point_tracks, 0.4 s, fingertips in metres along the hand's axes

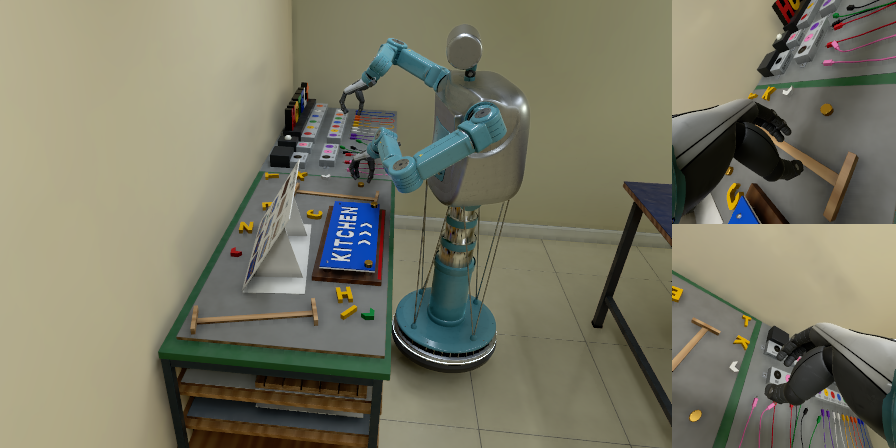R 65 -455 2138, -2 86 51, -90 -23 36, 41, tips 15 19 124, 23 74 125, 6 75 125. L 106 -183 2099, -1 87 50, 78 32 -53, 42, tips 15 -18 124, 24 -76 125, 7 -76 125. Base. Camera 1820, 2 -86 -50
0: (352.3, 80.8, 2.077)
1: (358.1, 111.6, 2.127)
2: (344.4, 109.3, 2.149)
3 thumb: (0.015, 0.019, 0.124)
4 index: (0.023, 0.074, 0.125)
5 middle: (0.006, 0.075, 0.125)
10: (363.0, 148.5, 2.039)
11: (368.1, 179.0, 2.083)
12: (355.4, 174.7, 2.116)
13 thumb: (0.015, -0.018, 0.124)
14 index: (0.024, -0.076, 0.125)
15 middle: (0.007, -0.076, 0.125)
base: (0.000, 0.000, 0.000)

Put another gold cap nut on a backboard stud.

0: (352.3, 80.8, 2.077)
1: (358.1, 111.7, 2.127)
2: (344.3, 109.3, 2.149)
4 index: (0.023, 0.075, 0.125)
10: (362.1, 142.3, 2.129)
11: (366.1, 172.1, 2.169)
12: (355.6, 167.2, 2.210)
